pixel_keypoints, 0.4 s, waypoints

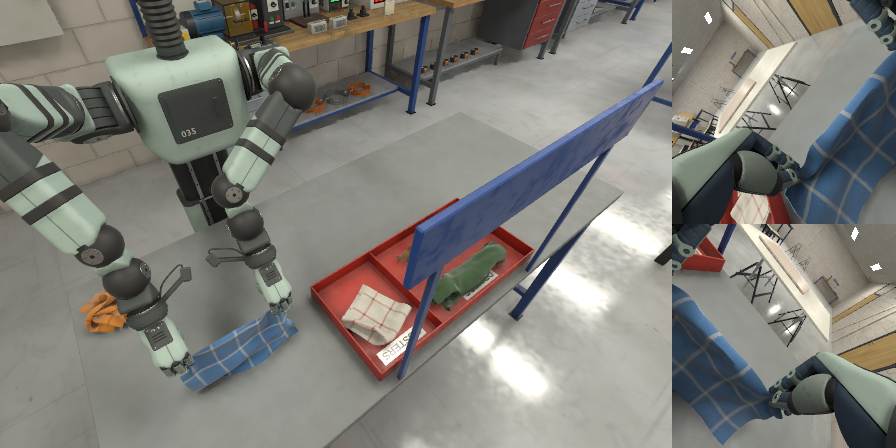R -286 264 654, 1 69 72, 58 59 -57, 0, tips 12 34 106, 18 42 106, 4 42 106, -11 38 102. L -130 182 734, 1 69 72, -58 -59 57, 0, tips 13 -32 105, 19 -42 105, 2 -40 105, -10 -38 102. Base. Camera 770, -1 -69 -72

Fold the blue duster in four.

R320637490343679489347691489t504532484i497481491m500490495r500500500 L426554492432602491436611491t504470485i497518491m503509495r500499500 B500500500
